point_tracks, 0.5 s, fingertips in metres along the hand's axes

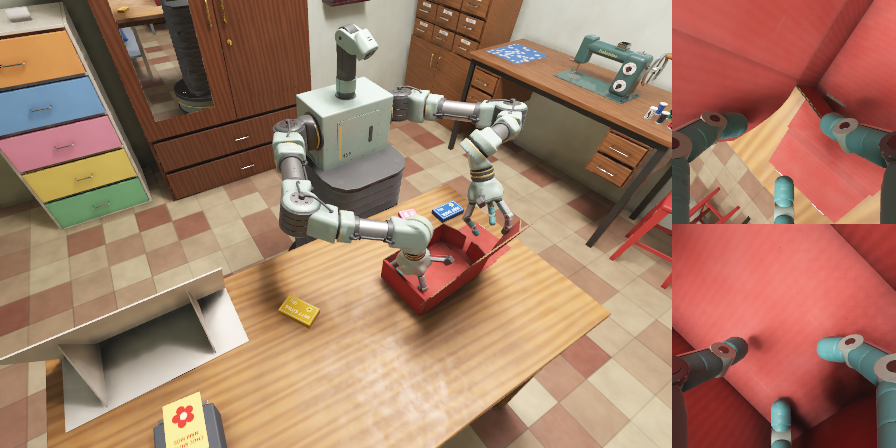R 230 152 1051, 18 54 82, -65 70 -32, 65, tips 0 -41 147, 35 18 146, -36 18 145. L 443 10 1020, 29 90 34, -96 28 7, 67, tips 0 41 147, 36 -21 146, -36 -21 147. Base. Camera 876, 1 -70 -71
0: (413.1, 255.8, 0.952)
1: (421.2, 264.2, 1.064)
2: (404.7, 285.4, 1.038)
3 thumb: (0.000, -0.041, 0.147)
4 index: (0.035, 0.018, 0.146)
5 middle: (-0.036, 0.018, 0.145)
10: (483.5, 187.4, 0.980)
11: (474.7, 230.6, 1.023)
12: (504.7, 222.1, 1.017)
13 thumb: (0.000, 0.041, 0.147)
14 index: (0.036, -0.021, 0.146)
15 middle: (-0.036, -0.021, 0.147)
base: (0.000, 0.000, 0.000)

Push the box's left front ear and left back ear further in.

0: (411.9, 258.6, 0.962)
1: (420.7, 265.4, 1.075)
2: (403.3, 288.1, 1.047)
4 index: (0.037, 0.024, 0.148)
5 middle: (-0.036, 0.025, 0.148)
10: (500.5, 203.4, 0.970)
11: (490.9, 246.4, 1.013)
12: (521.4, 237.8, 1.007)
13 thumb: (0.000, 0.041, 0.146)
14 index: (0.036, -0.021, 0.147)
15 middle: (-0.037, -0.021, 0.147)
